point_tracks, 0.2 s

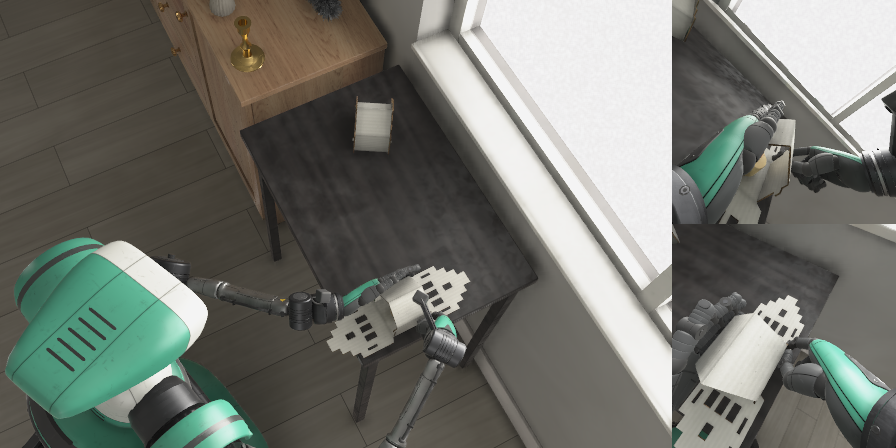R 169 236 1675, -54 25 80, 74 -31 60, 0, tips 33 78 94, 30 112 121, 5 40 64, -10 38 59, -22 37 55. L 146 186 1645, 88 48 -4, -45 80 -40, 30, tips 55 -104 74, 27 -143 97, 4 -154 102, -18 -145 97, -40 -123 85. Base. Camera 2450, 2 -42 -91
0: (450.2, 324.5, 1.578)
1: (410.3, 334.7, 1.669)
2: (416.7, 331.0, 1.681)
3: (0.033, 0.078, 0.094)
4: (0.030, 0.112, 0.121)
5: (0.005, 0.040, 0.064)
6: (-0.010, 0.038, 0.059)
7: (-0.022, 0.037, 0.055)
10: (354.4, 283.7, 1.649)
11: (399.4, 321.0, 1.635)
12: (409.2, 301.2, 1.655)
13: (0.055, -0.104, 0.074)
14: (0.027, -0.143, 0.097)
15: (0.004, -0.154, 0.102)
16: (-0.018, -0.145, 0.097)
17: (-0.040, -0.123, 0.085)
base: (0.000, 0.000, 0.000)

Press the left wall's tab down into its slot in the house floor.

0: (450.1, 324.5, 1.587)
1: (409.7, 335.4, 1.675)
2: (415.9, 331.9, 1.688)
3: (0.033, 0.077, 0.095)
4: (0.026, 0.112, 0.120)
10: (354.9, 284.1, 1.654)
11: (400.2, 320.9, 1.635)
12: (409.9, 301.4, 1.656)
14: (0.027, -0.143, 0.098)
17: (-0.040, -0.122, 0.086)
